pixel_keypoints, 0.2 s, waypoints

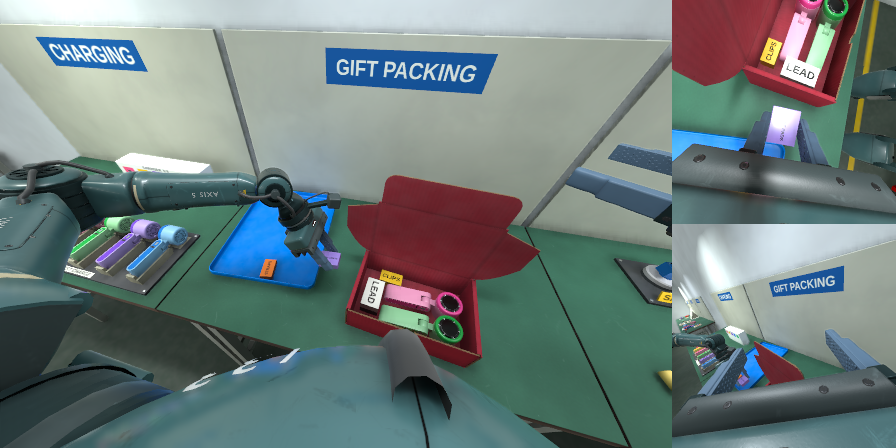R 328 -70 271, -51 -55 67, 86 -35 37, 110. L -15 79 523, 47 70 53, -23 68 -70, 36. Base. Camera 1353, 0 -71 -70

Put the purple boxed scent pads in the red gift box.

R902490500 L489502481514570480519545472
